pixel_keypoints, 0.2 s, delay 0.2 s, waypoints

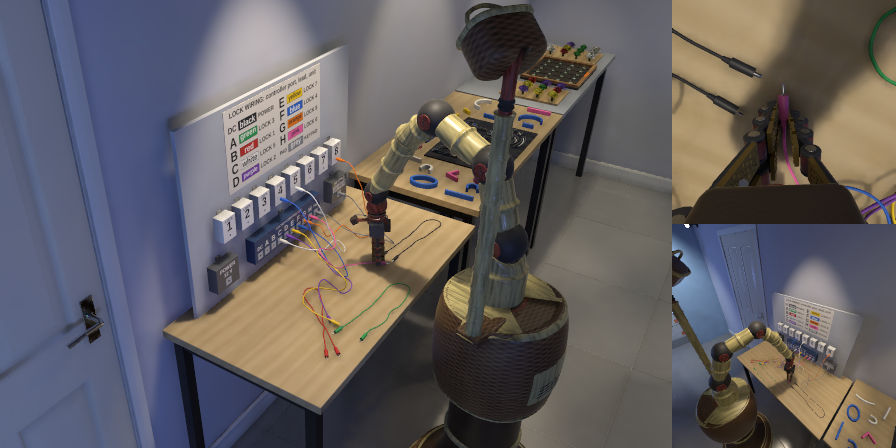R 152 128 2459, 6 84 53, -9 54 -84, 10. Base. Camera 1453, 1 -84 -54

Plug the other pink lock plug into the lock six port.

R534469480534510480536514483 B500500500
